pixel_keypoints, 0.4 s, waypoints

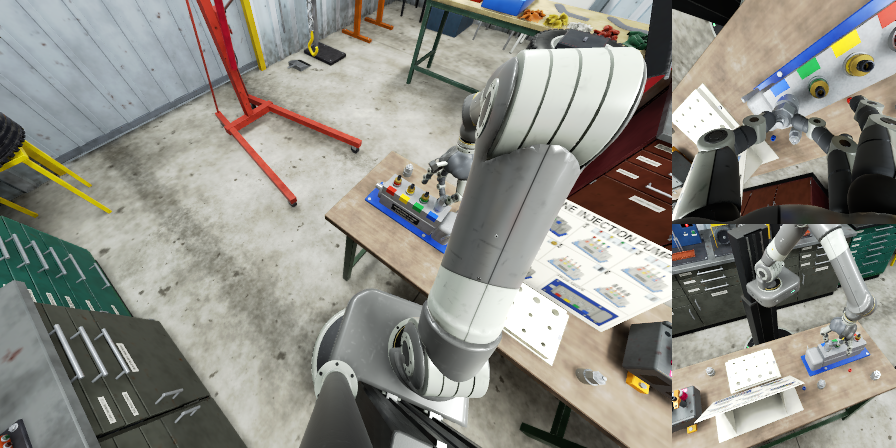R 373 -97 760, 4 65 75, -19 -74 65, 20, tips 0 -24 175, 30 94 176, 0 19 176, -30 94 176. Base. Camera 820, 0 -49 -87

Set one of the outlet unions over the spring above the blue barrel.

R620414512609462517605455504t500525489i500500500m500464481r500500500 B500500500
